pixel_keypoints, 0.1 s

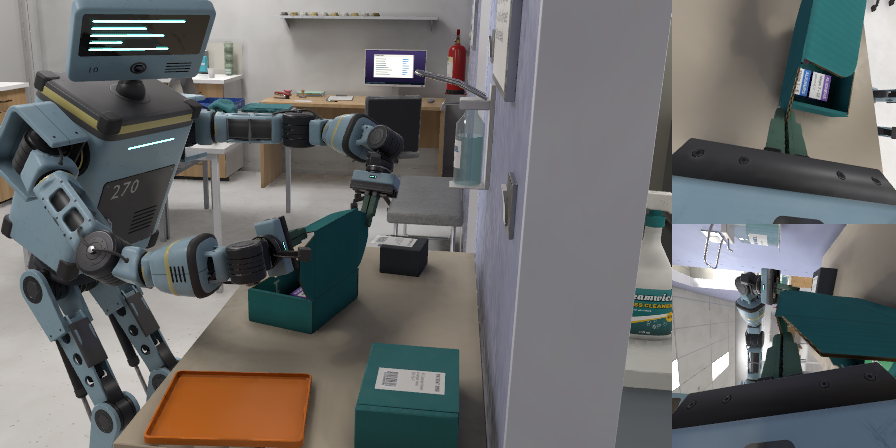R -77 22 1553, 44 -24 86, 26 96 13, 2. L 73 -7 1780, -25 95 -21, -90 -14 41, 2. Base. Camera 672, 1 -96 -28

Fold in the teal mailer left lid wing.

R433531499462503499463513500 L540426500526493499531495501 B500500500
